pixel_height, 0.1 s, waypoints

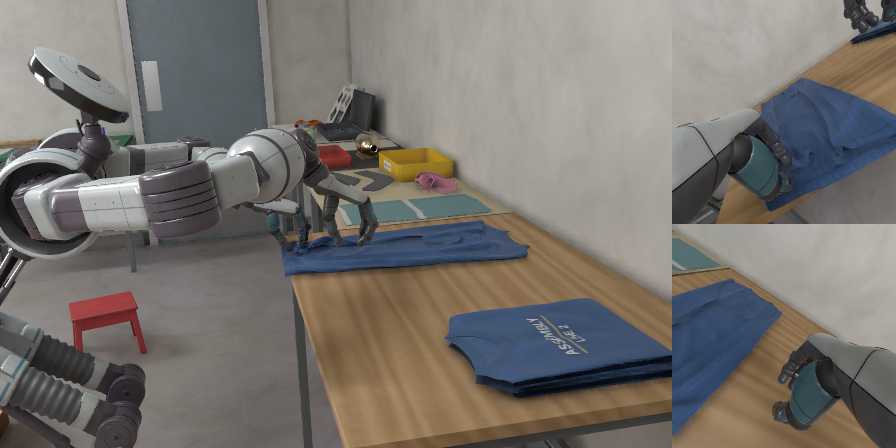R 8 476 1497, 0 100 1, 99 0 12, 30, tips 21 32 153, 30 83 155, 6 83 154. L -148 581 1795, 25 97 3, -96 26 -13, 11, tips 22 -40 153, 30 -71 155, 6 -72 154. Base. Camera 608, -1 28 96, 100 5 0

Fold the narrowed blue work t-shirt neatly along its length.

R348237131500500500501t499499500i500500500m500500500 L293243025500500500489t500495501i500508500m500507500 B501500500
